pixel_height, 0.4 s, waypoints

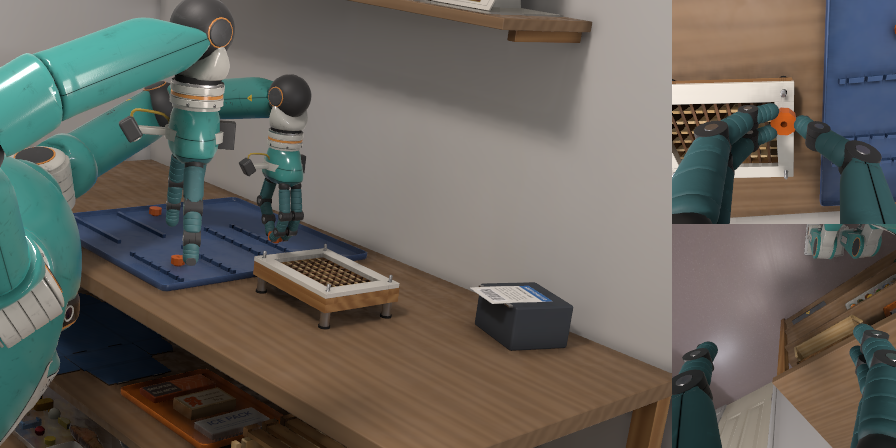R -133 368 1245, 0 100 0, -20 0 98, 126, tips 0 -75 146, 12 74 147, -12 74 147. L -45 528 1854, 0 100 0, -55 0 83, 14, tips 0 18 145, 12 -13 146, -12 -14 146. Base. Camera 637, 3 26 96, 99 -11 0

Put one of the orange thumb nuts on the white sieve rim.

R185231270 L265235102500500500486t500478490i500516493m500520491 B500500500
